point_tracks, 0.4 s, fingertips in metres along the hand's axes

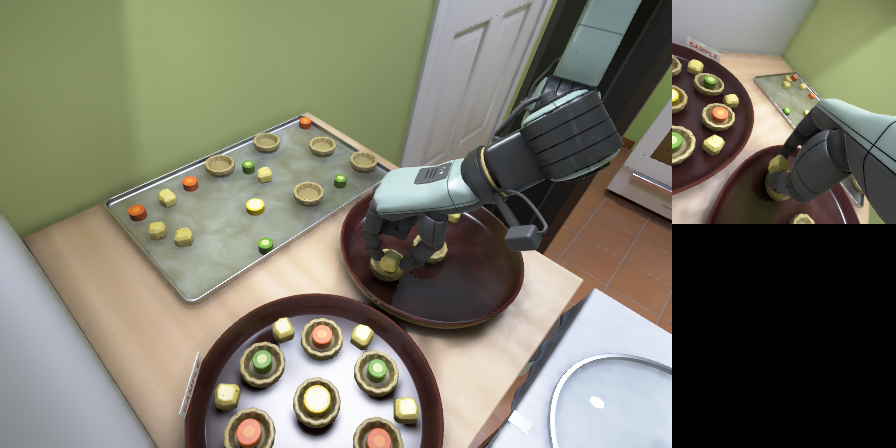R 79 44 565, -11 69 72, -92 -35 19, 10, tips 19 35 149, 21 76 150, 8 53 80, -14 50 72. Base. Camera 511, 7 -70 -71
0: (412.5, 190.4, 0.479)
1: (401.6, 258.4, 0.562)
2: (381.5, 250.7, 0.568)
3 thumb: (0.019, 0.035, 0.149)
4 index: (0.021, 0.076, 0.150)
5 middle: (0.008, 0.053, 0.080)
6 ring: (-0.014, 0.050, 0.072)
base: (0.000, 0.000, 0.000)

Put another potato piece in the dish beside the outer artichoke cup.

0: (427.5, 213.2, 0.480)
1: (411.6, 276.4, 0.564)
2: (397.7, 272.0, 0.567)
3 thumb: (0.020, 0.040, 0.147)
4 index: (0.021, 0.071, 0.149)
6 ring: (-0.014, 0.050, 0.071)
